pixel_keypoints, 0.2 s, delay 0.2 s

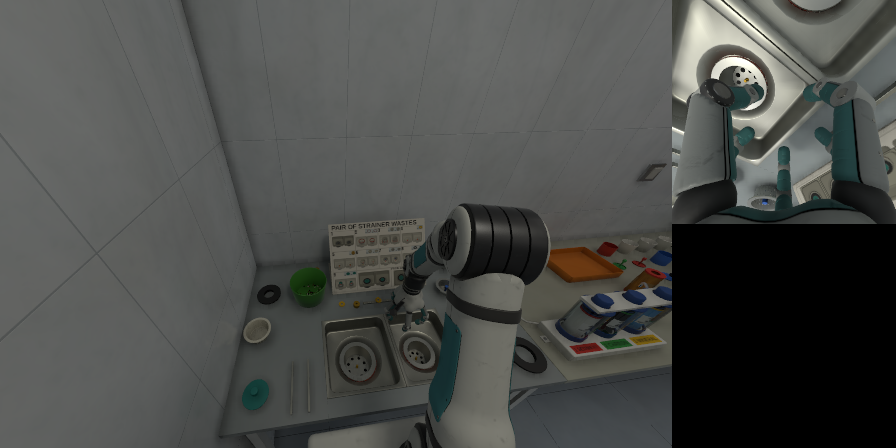R 251 338 830, 0 82 57, 17 -56 81, 85, tips 0 -50 147, 46 -15 147, 30 41 147, -30 41 147, -46 -15 147. Base. Camera 1649, 0 -82 -57

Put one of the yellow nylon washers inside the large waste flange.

R553574558549617573547596536t500518500i482506500m489485500r511485500l518506500 B500500500
